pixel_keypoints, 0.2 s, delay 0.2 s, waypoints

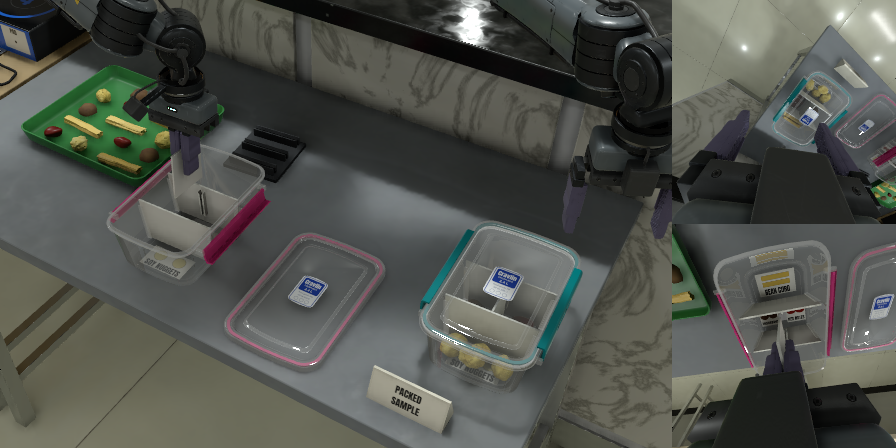R -233 -94 1305, -5 80 60, 88 32 -35, 6. L 330 -3 996, -1 73 68, -100 -6 6, 94. Base. Camera 1778, 1 -73 -69

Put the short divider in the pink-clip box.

R344309497344408496354415498 L800374501 B500500499
